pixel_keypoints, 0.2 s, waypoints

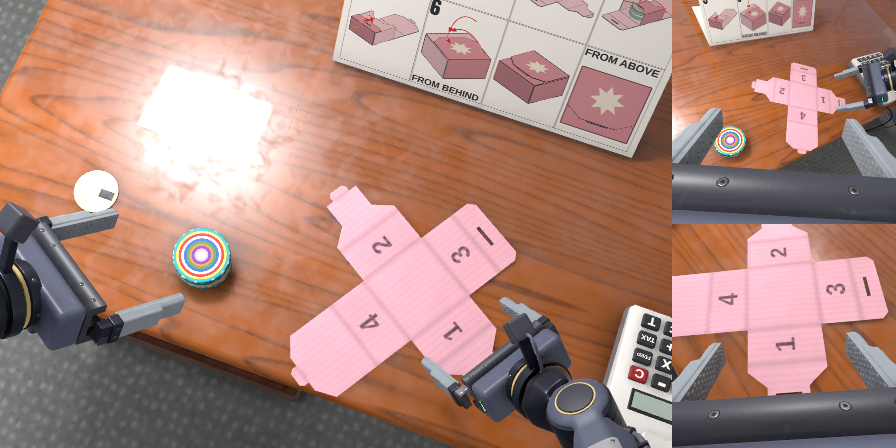R 161 136 1254, -42 -29 86, 80 -57 19, 110. L -192 37 1015, 70 -20 69, 61 67 -43, 110. Base. Camera 1294, 0 -32 -95

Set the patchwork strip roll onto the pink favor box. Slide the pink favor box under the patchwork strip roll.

R689730501589715500673618500 L190600500 B500500500
